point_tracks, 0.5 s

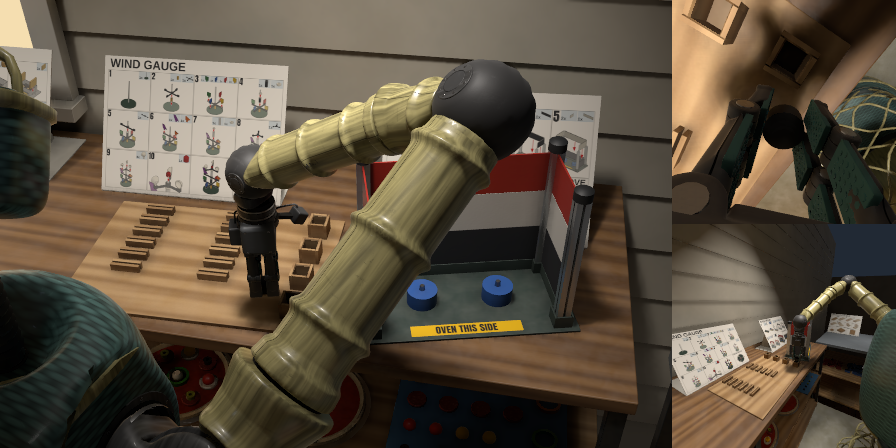R -127 99 1432, 3 79 61, 5 61 -79, 29. Base. Camera 1040, -3 -79 -61
0: (257.5, 225.5, 1.359)
1: (263.7, 270.0, 1.452)
2: (263.2, 288.4, 1.413)
base: (0.000, 0.000, 0.000)

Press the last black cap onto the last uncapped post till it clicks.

0: (293.3, 178.0, 1.281)
1: (297.8, 230.1, 1.370)
2: (298.3, 244.9, 1.338)
